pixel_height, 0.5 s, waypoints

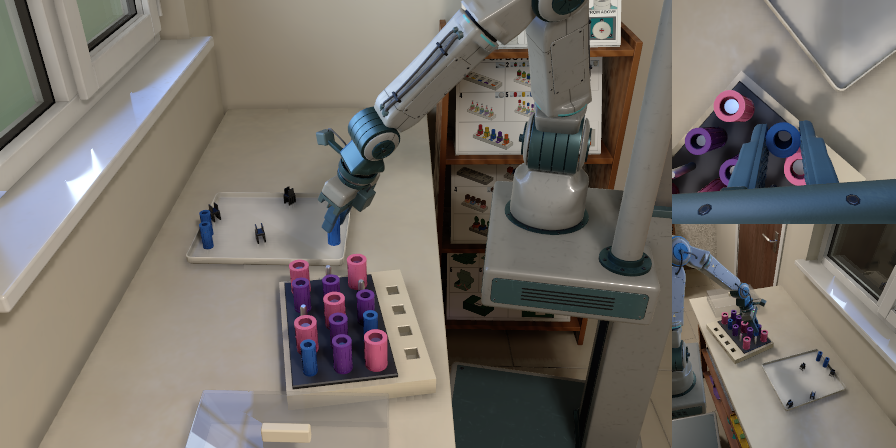R -35 661 1065, -34 90 26, 62 1 79, 24. Base. Camera 841, -2 53 85, 100 5 0

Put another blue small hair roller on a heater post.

R361249160500504499494 B500500500
